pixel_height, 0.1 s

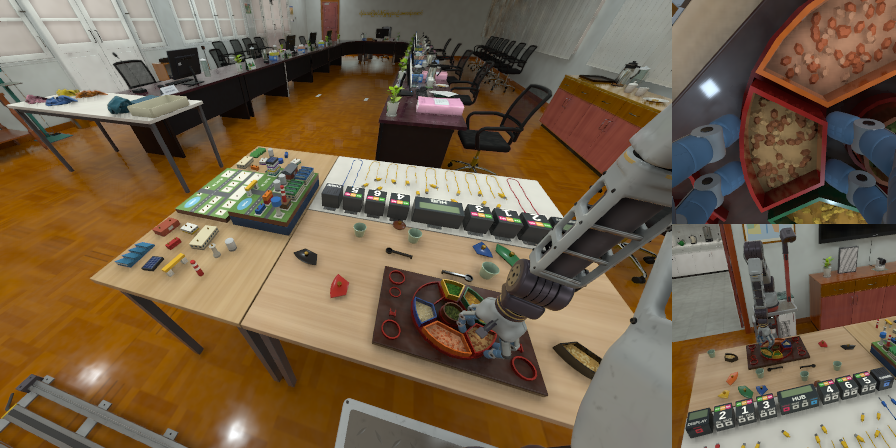R 380 619 236, 0 100 0, -52 0 86, 53, tips 18 -35 146, 18 35 146, -18 35 146, -18 -35 146. Base. Head 15 42. Camera 674, 0 67 74, 100 0 0

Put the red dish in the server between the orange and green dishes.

R479336055500500500501t500500500i500501500m500500500r500500500 B500500500 E500500
